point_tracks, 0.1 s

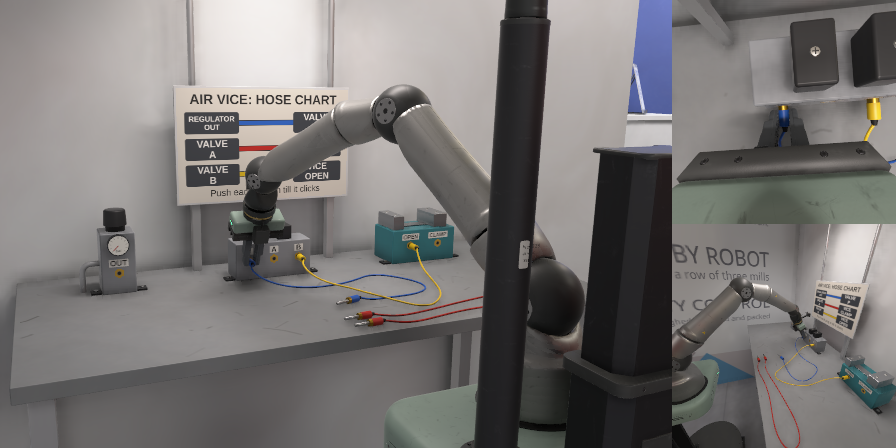R -189 78 1487, -19 80 57, 91 -7 40, 14. Base. Camera 438, 2 -98 -20
0: (256.9, 214.7, 1.418)
1: (242.9, 258.8, 1.480)
2: (257.4, 257.4, 1.493)
base: (0.000, 0.000, 0.000)

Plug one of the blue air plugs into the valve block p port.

0: (257.0, 214.9, 1.417)
1: (239.8, 259.2, 1.476)
2: (260.8, 257.3, 1.495)
